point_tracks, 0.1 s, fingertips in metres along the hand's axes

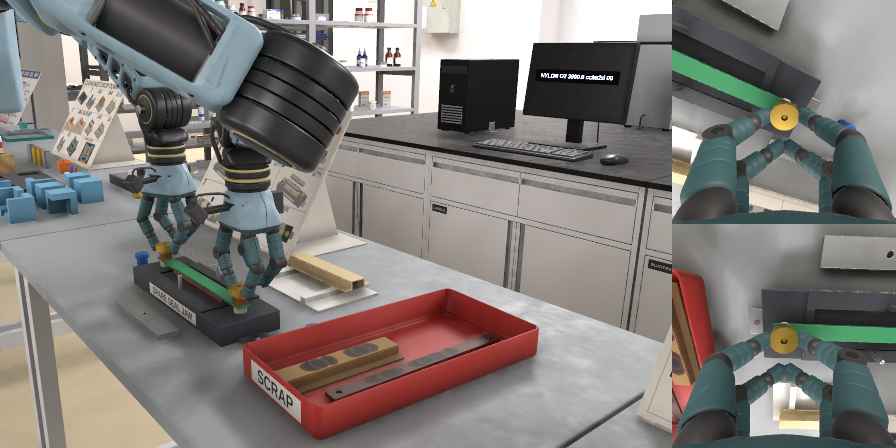R -117 81 881, 0 96 26, -65 -20 73, 22, tips 19 -19 130, 19 19 131, -19 6 126, -19 -5 126. L -274 29 1070, 0 96 26, -89 -12 44, 22, tips 19 19 130, 19 -19 131, -19 -5 126, -19 5 126. Base. Camera 1232, 0 -96 -27
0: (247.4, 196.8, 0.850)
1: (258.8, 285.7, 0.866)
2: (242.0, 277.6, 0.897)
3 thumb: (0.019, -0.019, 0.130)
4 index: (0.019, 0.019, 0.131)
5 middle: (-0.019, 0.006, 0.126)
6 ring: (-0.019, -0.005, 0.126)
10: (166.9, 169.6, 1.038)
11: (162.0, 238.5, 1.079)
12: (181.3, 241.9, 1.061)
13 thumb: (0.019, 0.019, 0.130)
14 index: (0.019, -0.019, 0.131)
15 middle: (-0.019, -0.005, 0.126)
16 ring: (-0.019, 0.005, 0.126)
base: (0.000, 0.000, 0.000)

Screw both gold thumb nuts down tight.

0: (245.3, 196.0, 0.852)
1: (255.8, 282.8, 0.875)
2: (240.6, 278.4, 0.892)
3 thumb: (0.019, -0.020, 0.130)
4 index: (0.019, 0.020, 0.131)
5 middle: (-0.019, 0.007, 0.126)
6 ring: (-0.019, -0.006, 0.126)
10: (164.4, 169.2, 1.039)
11: (161.4, 239.2, 1.074)
12: (177.0, 240.4, 1.067)
13 thumb: (0.019, 0.020, 0.130)
14 index: (0.019, -0.020, 0.131)
15 middle: (-0.019, -0.006, 0.126)
16 ring: (-0.019, 0.006, 0.126)
